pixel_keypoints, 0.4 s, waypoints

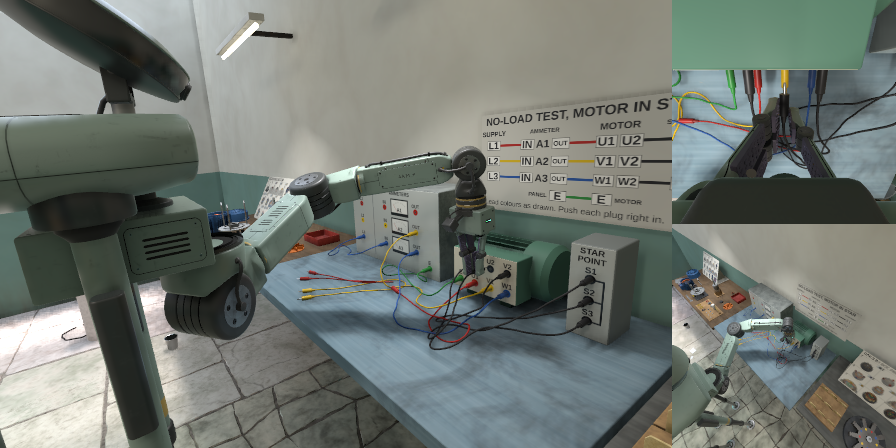R 328 101 827, 17 95 28, 52 15 -84, 11. Base. Camera 437, -8 -97 -23

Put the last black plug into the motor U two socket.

R636493503636563497643567508 B500500500
